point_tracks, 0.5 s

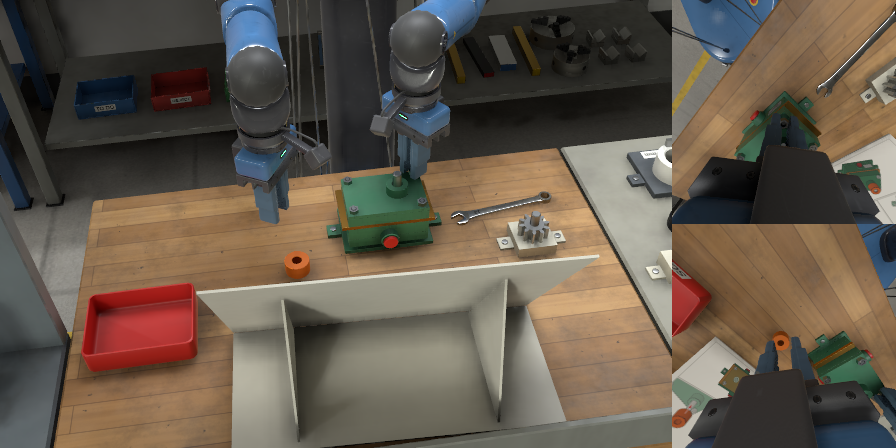R -90 -24 1080, 4 72 70, 39 -65 65, 22. L 121 -91 1156, 4 71 70, 67 50 -55, 12. Base. Camera 839, -4 -72 -70
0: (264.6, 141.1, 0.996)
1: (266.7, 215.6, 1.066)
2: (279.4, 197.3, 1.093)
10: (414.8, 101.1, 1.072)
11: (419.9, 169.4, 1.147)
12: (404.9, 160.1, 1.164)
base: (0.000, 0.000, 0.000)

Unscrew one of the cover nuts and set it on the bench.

0: (264.3, 141.3, 0.996)
1: (266.4, 215.9, 1.066)
2: (279.2, 197.5, 1.093)
10: (414.1, 100.5, 1.071)
11: (425.4, 168.9, 1.146)
12: (398.3, 160.0, 1.164)
